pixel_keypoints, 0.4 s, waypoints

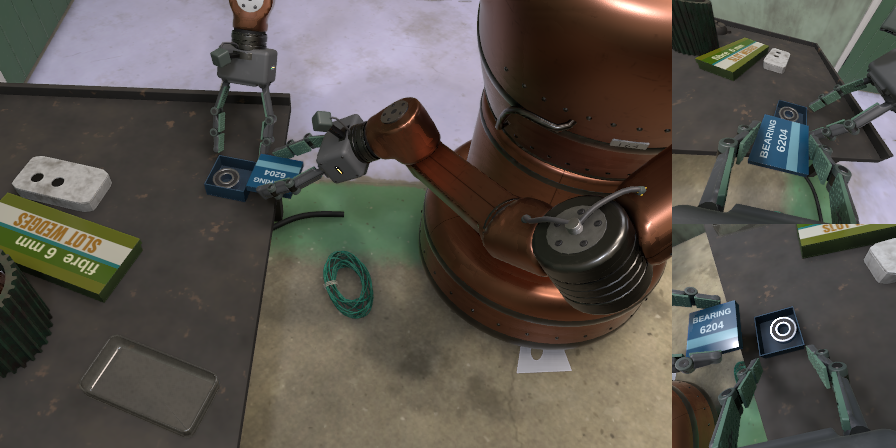R -179 -149 1153, -13 93 36, -97 -19 15, 77. L -104 -92 1069, -79 19 58, 25 -77 59, 80. Camera 861, 0 -61 -79

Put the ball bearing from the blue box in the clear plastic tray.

R407295474409396464387390456 L494394500449393499432449501
